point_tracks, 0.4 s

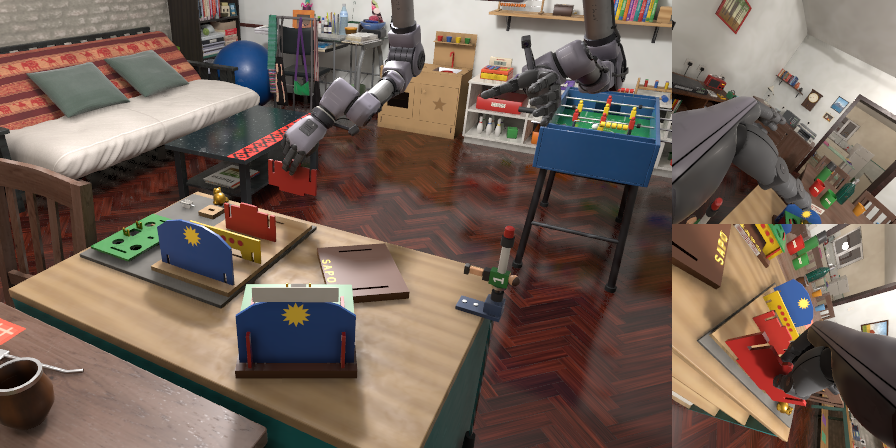R -113 -145 1383, -45 66 60, -46 40 -79, 1, tips 15 39 124, 21 55 125, 5 54 125, -12 42 56, -28 40 52. L 315 -234 961, -86 37 -36, -46 -22 86, 96, tips 15 12 123, 26 -105 124, 5 -106 125, -16 -106 122, -40 -102 103. Base. Camera 1443, 2 -89 -46
0: (311.2, 132.1, 1.312)
1: (293.8, 166.2, 1.392)
2: (289.5, 168.7, 1.375)
3: (0.015, 0.039, 0.124)
4: (0.021, 0.055, 0.125)
5: (0.005, 0.054, 0.125)
6: (-0.012, 0.042, 0.056)
7: (-0.028, 0.040, 0.052)
10: (556.4, 75.7, 1.004)
11: (486.9, 93.5, 1.011)
12: (534.4, 94.2, 0.911)
13: (0.015, 0.012, 0.123)
14: (0.026, -0.105, 0.124)
15: (0.005, -0.106, 0.125)
16: (-0.016, -0.106, 0.122)
17: (-0.040, -0.102, 0.103)
base: (0.000, 0.000, 0.000)

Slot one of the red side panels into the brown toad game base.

0: (311.1, 132.2, 1.311)
1: (293.6, 166.3, 1.391)
2: (289.6, 168.8, 1.375)
3: (0.016, 0.053, 0.119)
4: (0.020, 0.048, 0.122)
5: (0.005, 0.047, 0.122)
7: (-0.027, 0.040, 0.051)
base: (-0.002, -0.001, 0.013)
